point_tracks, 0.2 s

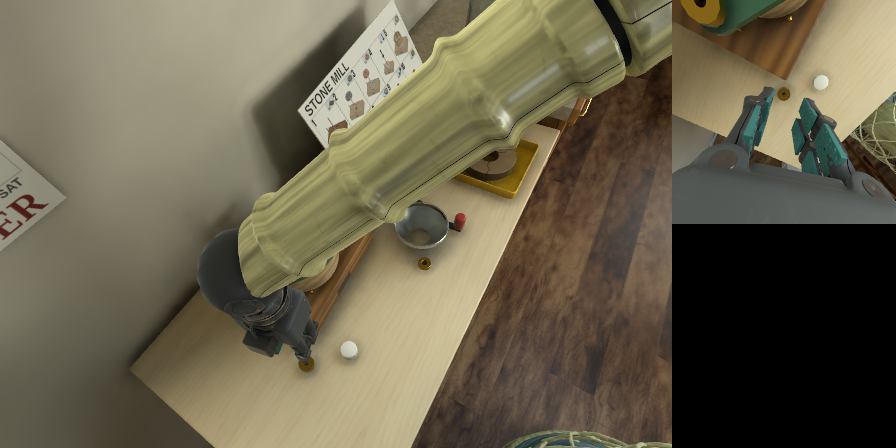R -66 175 556, 12 56 82, 94 21 -27, 35. Camera 675, -12 -57 -82
0: (271.1, 309.6, 0.457)
1: (275.5, 333.1, 0.563)
2: (308.5, 343.7, 0.548)

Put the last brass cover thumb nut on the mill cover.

0: (281.0, 328.9, 0.490)
1: (282.2, 353.0, 0.592)
2: (315.8, 353.6, 0.585)
